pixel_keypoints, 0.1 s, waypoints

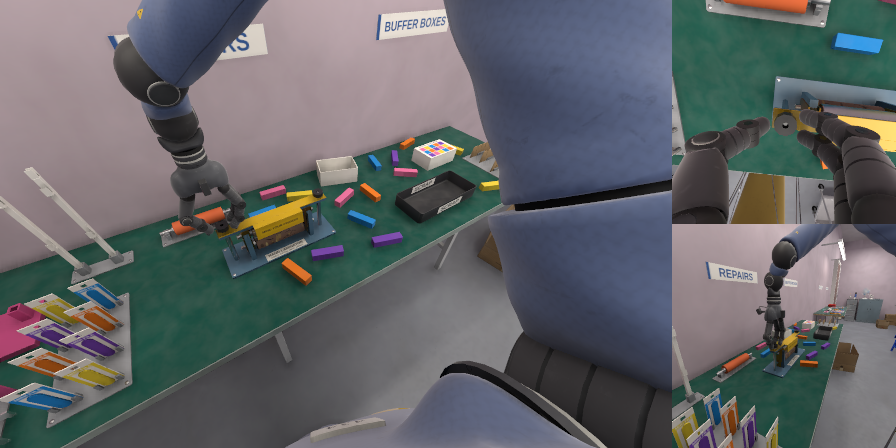R -295 -3 640, -1 71 71, 82 -40 41, 37, tips 0 -30 176, 15 29 178, -15 29 178. Base. Camera 1371, 0 -71 -71

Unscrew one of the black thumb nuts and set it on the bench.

R367440504370499515397495491t500500500i500501500m500501500 B500500500
